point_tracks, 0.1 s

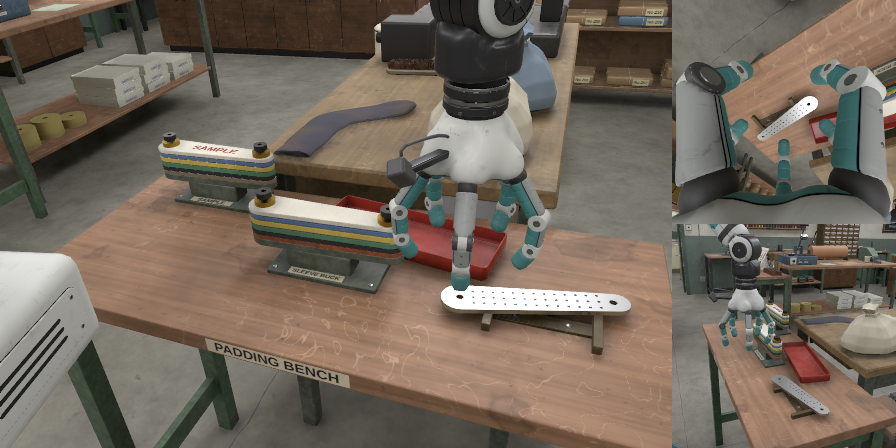R 141 18 595, 6 85 53, 26 -52 81, 105, tips 0 -65 147, 56 -19 147, 34 47 147, -34 47 147, -56 -18 147. Base. Camera 1333, -6 -85 -53
0: (471.7, 136.8, 0.532)
1: (459.9, 273.9, 0.544)
2: (468.0, 210.6, 0.646)
3: (0.000, -0.065, 0.147)
4: (0.056, -0.019, 0.147)
5: (0.034, 0.047, 0.147)
6: (-0.034, 0.047, 0.147)
7: (-0.056, -0.018, 0.147)
base: (0.000, 0.000, 0.000)

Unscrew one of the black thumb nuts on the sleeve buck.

0: (459.4, 129.5, 0.552)
1: (429.1, 252.4, 0.580)
2: (475.2, 209.5, 0.649)
3: (0.000, -0.056, 0.147)
4: (0.045, -0.015, 0.147)
5: (0.027, 0.038, 0.147)
6: (-0.027, 0.038, 0.147)
7: (-0.045, -0.014, 0.147)
